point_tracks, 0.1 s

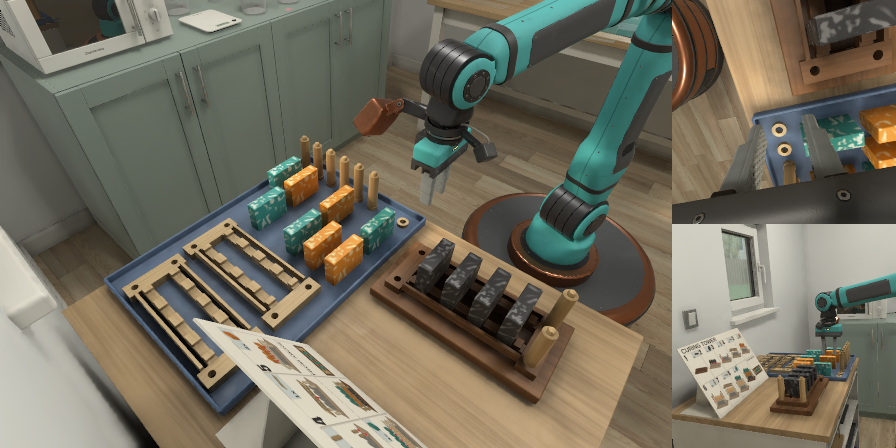R 181 -60 751, 1 72 69, -66 53 -53, 35. Camera 1436, -1 -71 -70
0: (443.0, 134.9, 0.668)
1: (439.6, 184.0, 0.765)
2: (423.8, 198.2, 0.736)

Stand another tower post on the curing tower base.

0: (412.3, 120.9, 0.709)
1: (412.4, 169.0, 0.807)
2: (396.4, 181.8, 0.778)
